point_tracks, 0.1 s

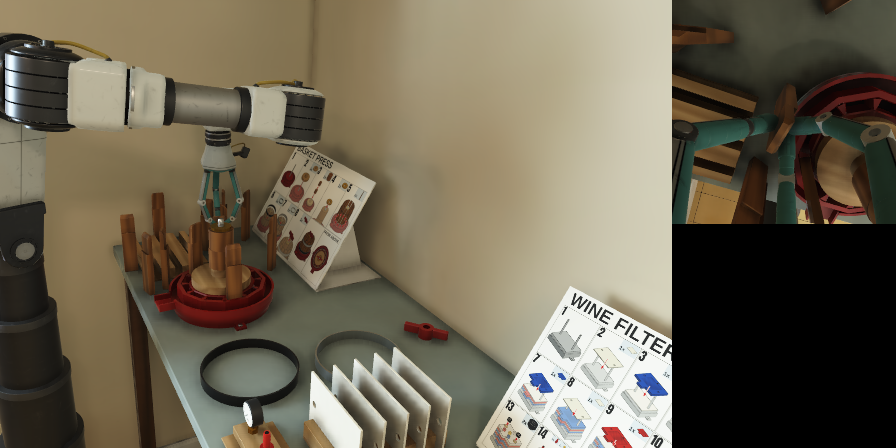R -285 2 1393, -6 93 36, 33 36 -87, 4, tips 0 -12 199, 5 5 198, -4 5 199. Base. Camera 674, 6 -93 -37
0: (217.8, 176.8, 1.350)
1: (217.8, 222.1, 1.404)
2: (219.4, 225.7, 1.383)
3: (0.000, -0.012, 0.199)
4: (0.005, 0.005, 0.198)
5: (-0.004, 0.005, 0.199)
base: (0.000, 0.000, 0.000)

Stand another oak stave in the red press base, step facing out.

0: (217.2, 153.6, 1.329)
1: (217.4, 200.7, 1.382)
2: (218.6, 203.5, 1.364)
3: (0.000, 0.003, 0.195)
4: (-0.003, -0.005, 0.194)
5: (0.007, -0.007, 0.193)
